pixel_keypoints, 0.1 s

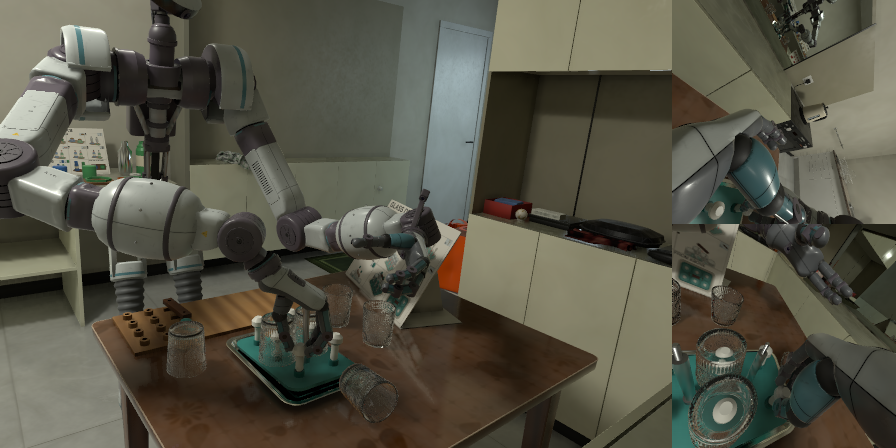R -71 240 966, -7 96 26, 100 8 -4, 20, tips 22 37 153, 34 76 155, 9 77 155. L 79 76 961, -84 7 -54, -47 -59 65, 102, tips 22 3 153, 33 -119 155, 9 -119 154. Base. Camera 572, 7 -97 -24

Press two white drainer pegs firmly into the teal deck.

R468592506458674502469677503t502519494i498489496m500490496 L583546500522525502556587498t500500500i500500500m500500500 B500500500
